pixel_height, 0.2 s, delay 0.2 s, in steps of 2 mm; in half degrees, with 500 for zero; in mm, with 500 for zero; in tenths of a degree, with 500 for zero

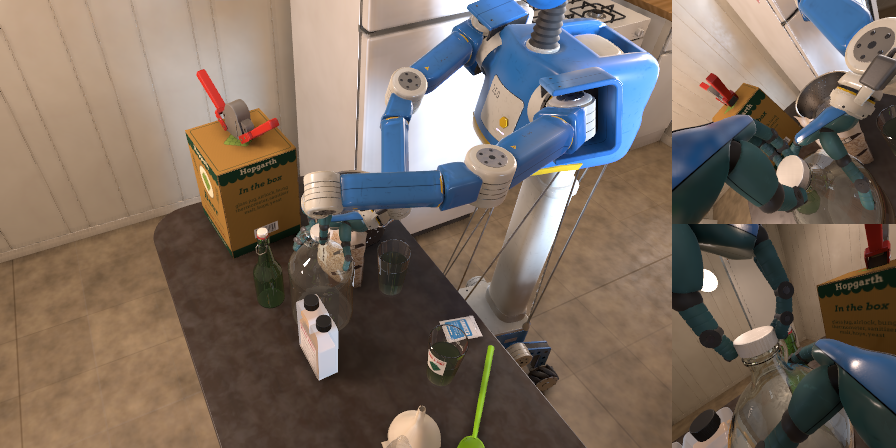R -36 907 831, -43 52 -74, -87 -1 50, 96, tips 17 -22 118, 22 108 123, 4 117 119. L -36 820 834, 1 100 0, 29 0 -96, 36, tips 15 -17 125, 24 -69 125, 6 -67 125. Base. Camera 2017, 0 69 72, 100 0 0

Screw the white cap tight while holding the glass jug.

R319257553500499500500t495509503i499485503m501489503 L318228599500485500511t500507500i500491500m500491500 B500500500
